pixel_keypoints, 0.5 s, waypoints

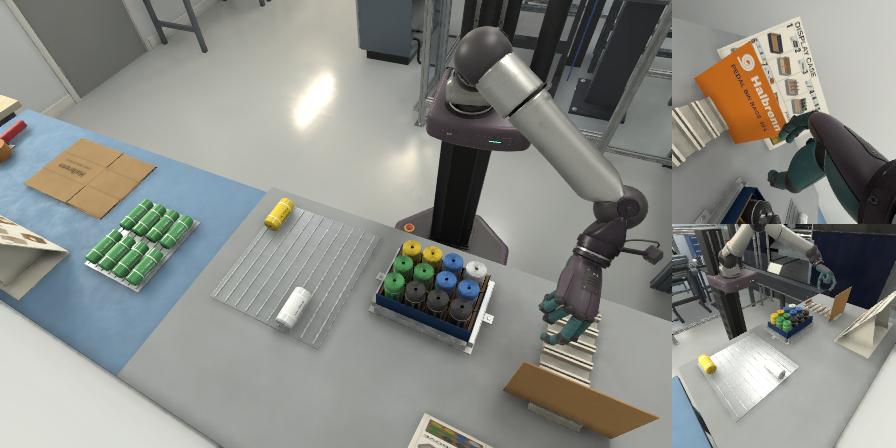R 396 181 761, -35 60 72, -21 70 -68, 52, tips 15 13 124, 24 80 125, 7 80 125, -10 40 66, -21 39 60. Base. Camera 955, -11 -62 -78

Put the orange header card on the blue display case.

R789696355759704379752764391t500500500i500500500m500500500r500500500l500500500 B500500500
